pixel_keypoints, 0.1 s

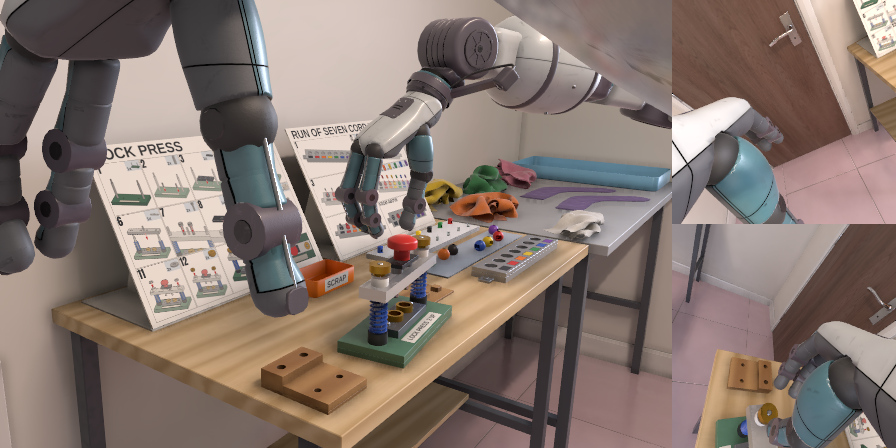R 71 -7 816, -2 97 25, -87 11 -48, 36, tips 21 30 153, 34 86 155, 9 86 154. L -87 12 280, -1 97 24, 88 13 -45, 119, tips 22 14 152, 30 -130 154, 6 -130 154. Base. Camera 387, 2 -97 -24

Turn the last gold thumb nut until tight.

R552366500565496506532506494t500500500i500499500m500500500 L291128500 B500500500
